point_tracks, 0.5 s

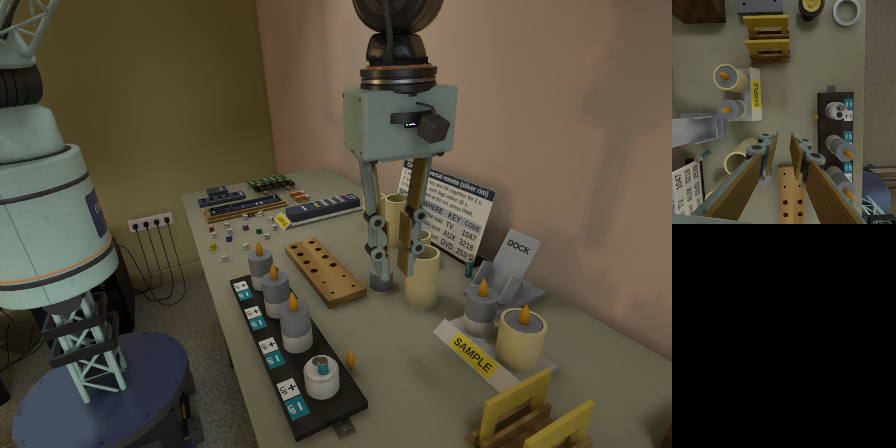R 85 53 549, 5 91 42, -96 16 -23, 25. Base. Camera 430, -6 -91 -42
0: (394.6, 180.8, 0.499)
1: (406.8, 256.0, 0.555)
2: (378.5, 261.5, 0.544)
base: (0.000, 0.000, 0.000)

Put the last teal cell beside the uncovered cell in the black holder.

0: (441.1, 161.3, 0.575)
1: (447.5, 228.0, 0.633)
2: (425.9, 234.5, 0.617)
